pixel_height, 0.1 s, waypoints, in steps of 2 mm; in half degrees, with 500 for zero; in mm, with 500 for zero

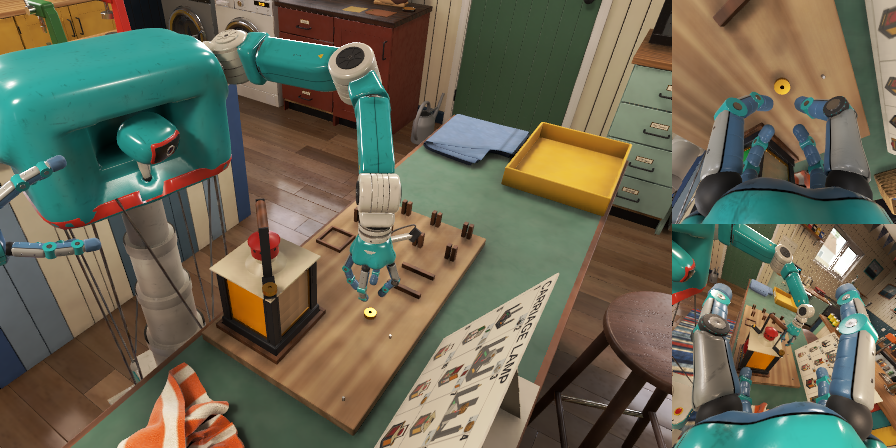R -339 355 499, 71 7 70, 66 26 -70, 126, tips 0 -73 123, 72 0 123, 0 72 123, -72 0 123. L 76 661 674, -2 100 -5, 92 0 -38, 37, tips 0 25 123, 25 0 123, 0 -25 123, -25 0 123. Camera 1628, 1 60 80, 100 -2 0

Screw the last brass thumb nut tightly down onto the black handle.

R063207637 L369301463499499500501t500500500i500500500m500499500r500500500
